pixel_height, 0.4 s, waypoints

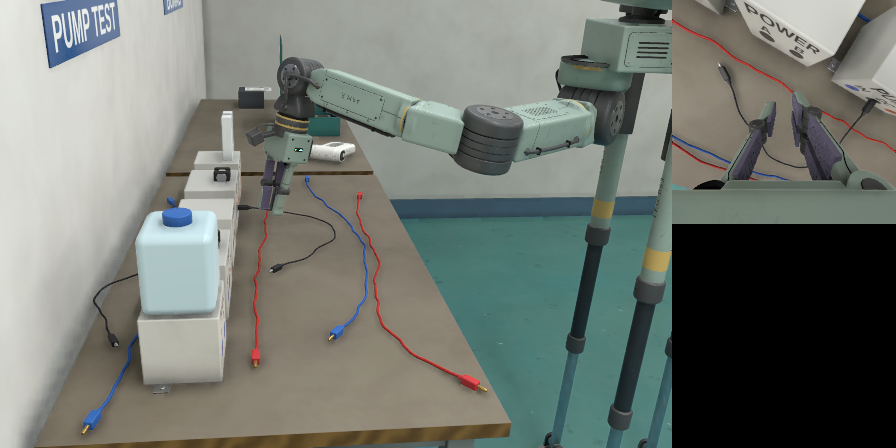R -109 420 1174, -21 98 -6, -55 -6 84, 20. Base. Camera 512, 1 36 93, 100 -2 0

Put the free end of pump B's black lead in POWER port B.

R279224086500461506500 B500500500
